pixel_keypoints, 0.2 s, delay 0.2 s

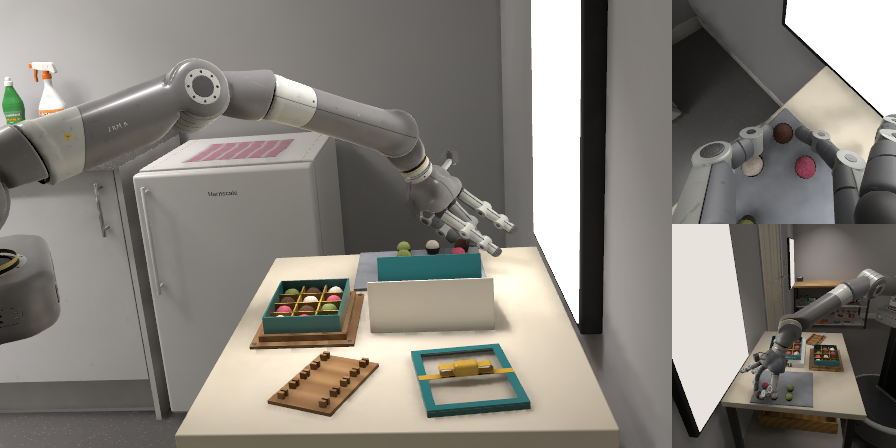R 256 24 1533, 53 70 49, 59 11 -80, 30, tips 0 -28 176, 30 123 158, 0 26 178, -30 125 157. Base. Camera 515, -9 -96 -28

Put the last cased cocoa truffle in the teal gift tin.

R595458501617519495626521507t500507500i500500501m500493498r500497502 B500500500
